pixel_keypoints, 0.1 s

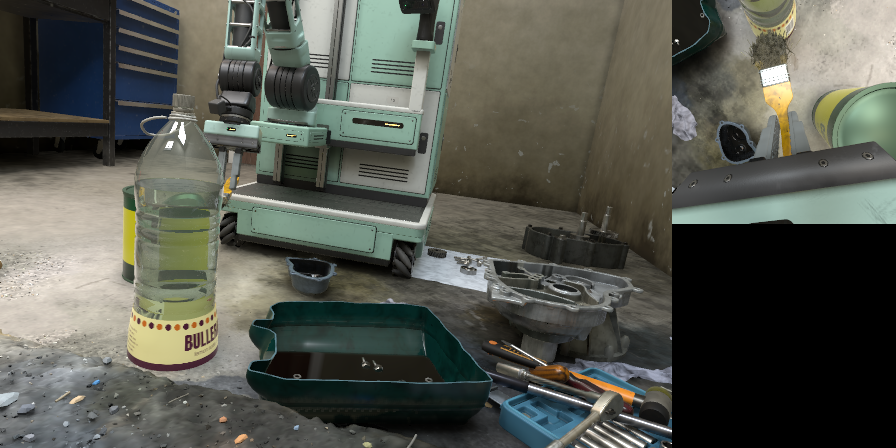R -224 -84 971, -11 99 -8, -99 -11 -1, 15. Camera 390, 11 -97 -22

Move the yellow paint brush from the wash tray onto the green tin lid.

R378346529374428525365426526
